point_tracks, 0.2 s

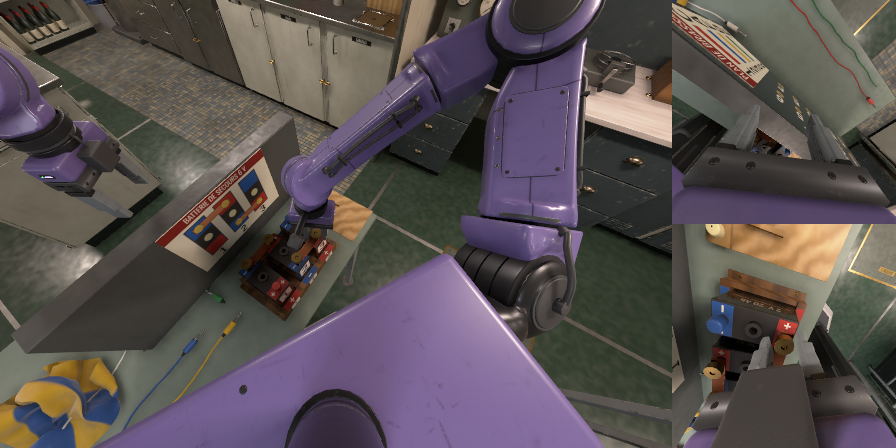R -52 23 578, -1 48 88, 99 10 -4, 36. L -384 -55 416, 0 47 88, 2 -88 47, 66. Base. Head -27 62. Camera 665, 0 -47 -88
0: (310.7, 206.6, 0.472)
1: (304.1, 230.7, 0.579)
2: (325.6, 232.9, 0.577)
10: (57.6, 142.7, 0.310)
11: (138.2, 175.2, 0.436)
12: (117.4, 213.3, 0.396)
base: (0.000, 0.000, 0.000)
head: (-0.480, 1.081)

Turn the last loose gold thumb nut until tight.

0: (310.6, 206.4, 0.473)
1: (304.8, 235.7, 0.573)
2: (325.0, 227.9, 0.583)
10: (58.2, 142.3, 0.310)
11: (138.5, 174.9, 0.437)
12: (117.8, 212.9, 0.396)
